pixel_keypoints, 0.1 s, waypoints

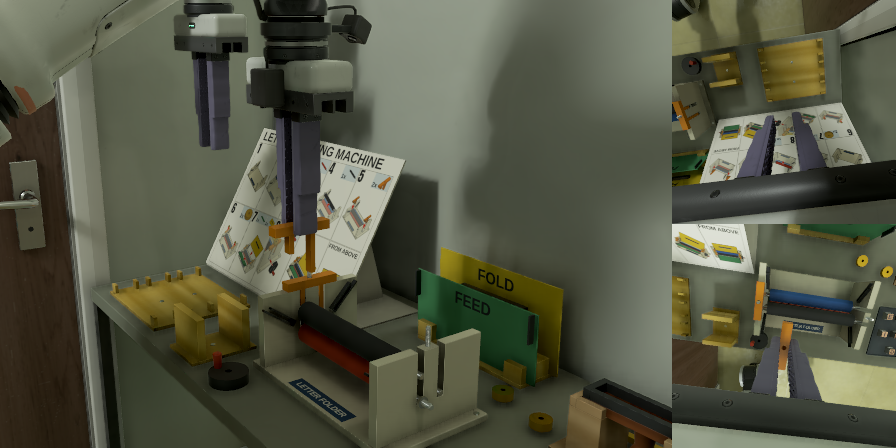R -39 -4 774, 0 96 27, 58 22 -79, 12. L -169 -117 1015, 0 96 27, -58 -22 79, 24. Base. Camera 1140, 0 -96 -27

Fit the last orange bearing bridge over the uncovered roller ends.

R523329434515506435531515439 L374239500371369500385375500 B500500500
